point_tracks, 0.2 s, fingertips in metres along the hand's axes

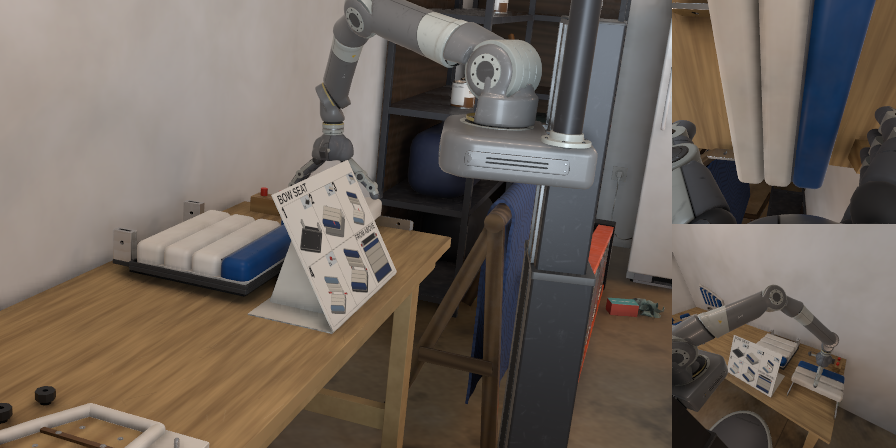R -8 -77 2329, 0 97 25, -94 -8 32, 152, tips 0 -120 156, 30 117 161, 0 118 160, -30 119 160. Base. Camera 679, 7 -96 -28
0: (332.2, 152.3, 2.299)
1: (362.0, 197.4, 2.302)
2: (303.3, 192.9, 2.357)
3 thumb: (0.000, -0.120, 0.156)
4 index: (0.030, 0.117, 0.161)
5 middle: (0.000, 0.118, 0.160)
6 ring: (-0.030, 0.119, 0.160)
base: (0.000, 0.000, 0.000)

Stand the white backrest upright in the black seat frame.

0: (331.6, 161.0, 2.307)
1: (361.2, 205.9, 2.310)
2: (302.7, 201.2, 2.365)
3 thumb: (0.000, -0.121, 0.155)
4 index: (0.030, 0.118, 0.160)
5 middle: (0.000, 0.119, 0.160)
base: (0.000, 0.000, -0.001)
